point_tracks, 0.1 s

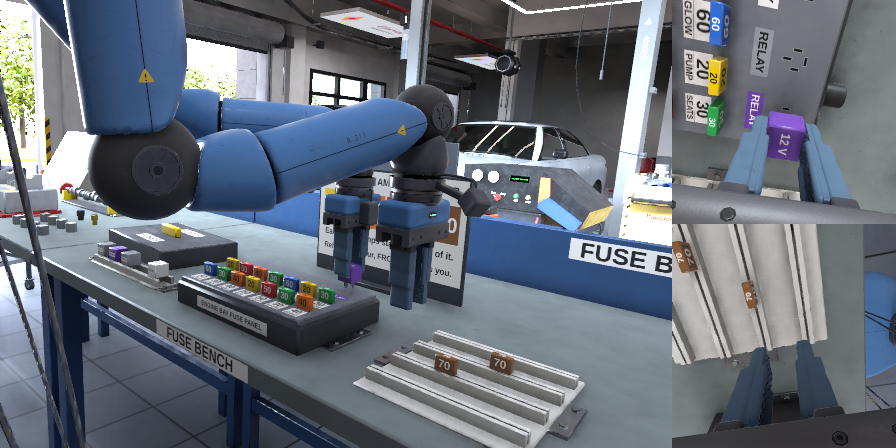R 93 91 640, -4 98 18, -65 11 -75, 24. L 22 72 847, -5 98 17, 65 -10 75, 29. Base. Camera 1176, 5 -98 -18
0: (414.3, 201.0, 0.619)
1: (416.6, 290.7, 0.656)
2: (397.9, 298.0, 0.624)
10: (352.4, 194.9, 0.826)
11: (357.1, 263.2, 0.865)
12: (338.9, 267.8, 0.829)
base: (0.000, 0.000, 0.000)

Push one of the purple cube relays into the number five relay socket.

0: (414.5, 201.2, 0.619)
1: (416.8, 290.8, 0.656)
2: (398.1, 298.1, 0.623)
10: (352.5, 196.3, 0.827)
11: (352.0, 265.8, 0.855)
12: (344.5, 267.7, 0.840)
